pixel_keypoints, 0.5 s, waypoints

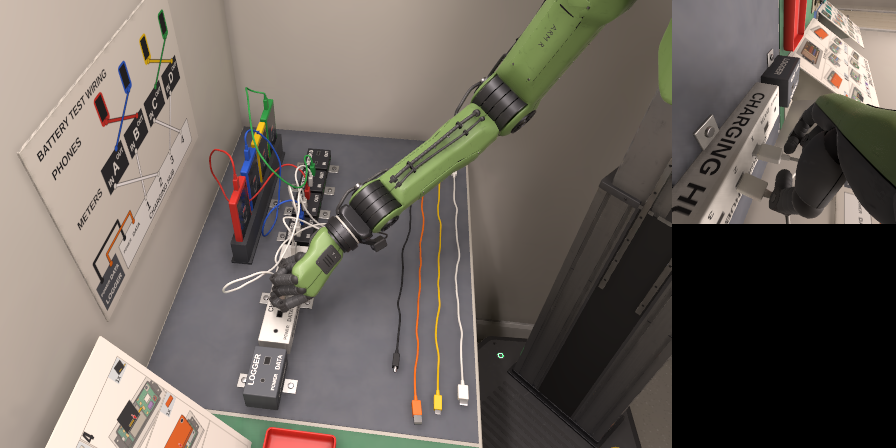R -109 106 944, -84 26 47, -16 72 -68, 12, tips 15 28 106, 18 65 109, 6 45 62, -10 43 56. Base. Camera 824, 0 -69 -73

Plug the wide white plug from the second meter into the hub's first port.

R498567498441582496437600499t499501501i499501500m500499504r500499504 B500500500
